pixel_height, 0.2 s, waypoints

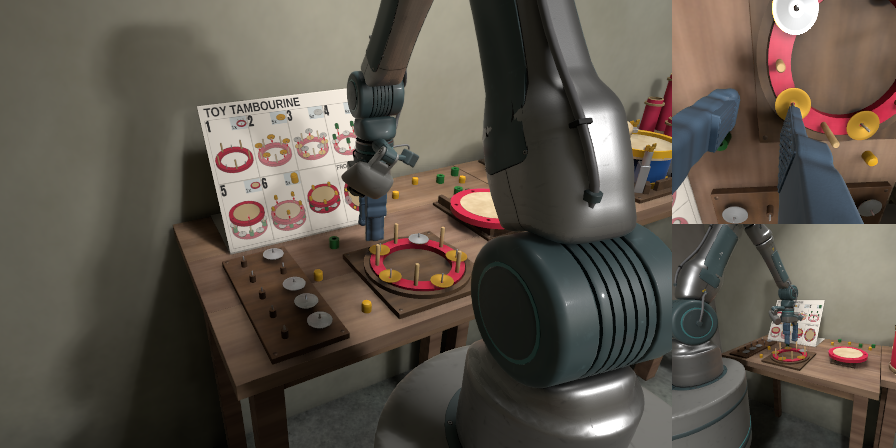R 64 432 765, 2 100 -5, 16 -5 -99, 41. Camera 491, -1 48 88, 100 1 0

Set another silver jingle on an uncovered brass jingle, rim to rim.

R335235058499466501500
